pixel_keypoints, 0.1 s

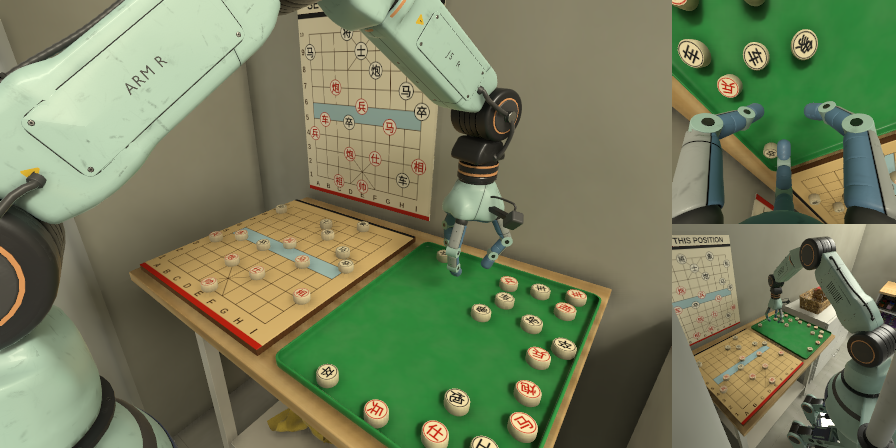R 227 63 668, 3 90 43, -98 -5 18, 52, tips 0 -34 146, 30 17 146, -29 17 146. Base. Camera 413, -4 -90 -43

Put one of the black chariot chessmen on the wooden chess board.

R663471456675572456629566462t500500500i500500500m500500500
